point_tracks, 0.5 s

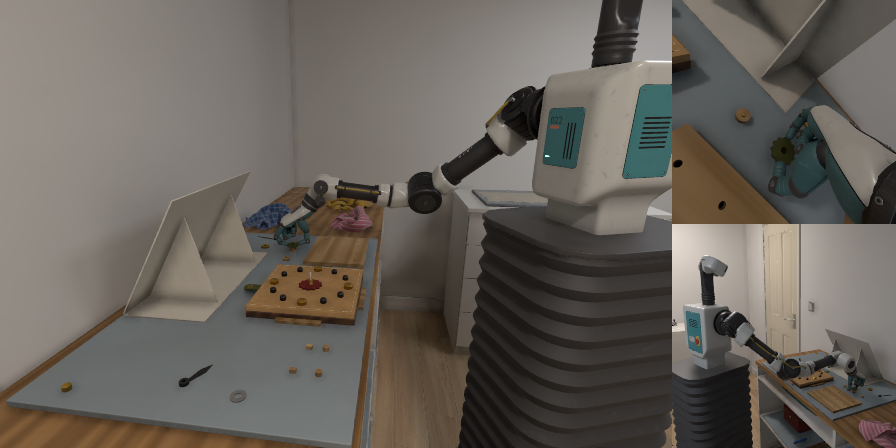R -140 73 1200, 0 96 28, -99 3 -11, 22, tips 17 21 106, 17 72 108, 6 45 63, -10 41 57, -22 41 52. Base. Camera 434, 0 -96 -28
0: (290.8, 209.7, 1.167)
1: (298.5, 245.1, 1.202)
2: (285.6, 245.6, 1.198)
3: (0.017, 0.021, 0.106)
4: (0.017, 0.072, 0.108)
5: (0.006, 0.045, 0.063)
6: (-0.010, 0.041, 0.057)
7: (-0.022, 0.041, 0.052)
base: (0.000, 0.000, 0.000)

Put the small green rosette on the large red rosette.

0: (311.8, 199.6, 1.100)
1: (316.8, 237.4, 1.136)
2: (308.2, 237.9, 1.131)
3: (0.017, 0.027, 0.104)
4: (0.017, 0.065, 0.105)
5: (0.006, 0.045, 0.062)
6: (-0.011, 0.042, 0.057)
7: (-0.021, 0.041, 0.052)
